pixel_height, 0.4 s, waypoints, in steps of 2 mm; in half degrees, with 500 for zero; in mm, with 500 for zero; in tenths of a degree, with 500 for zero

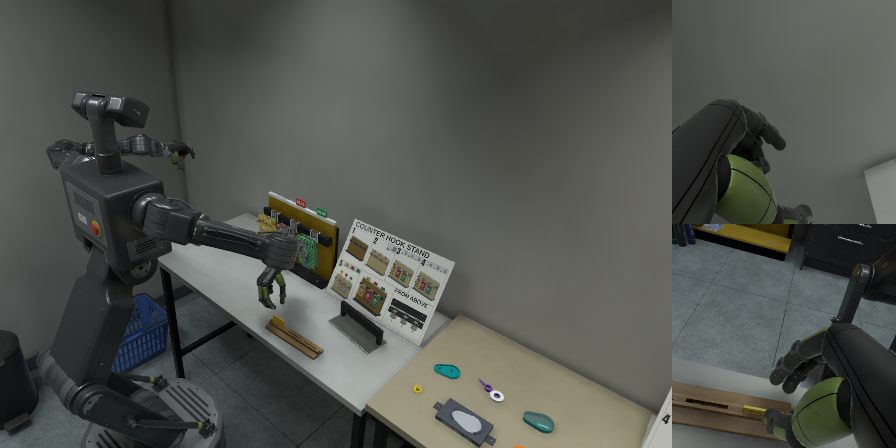R -144 961 1218, 29 91 -29, -77 4 -64, 21, tips 15 29 124, 24 65 125, 6 65 126, -10 41 66, -22 39 59. L -569 706 1777, 27 86 43, -45 50 -73, 38, tips 15 -10 124, 15 -83 126, 6 -44 74, -10 -41 66, -21 -39 59. Base. Camera 1829, 2 47 88, 100 -5 0

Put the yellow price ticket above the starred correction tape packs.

R275308423500480506501t500500500i500500500m500500500r500500500l500500500 L186162561500500500499t500500500i500500500m500500500r500500500l501500499
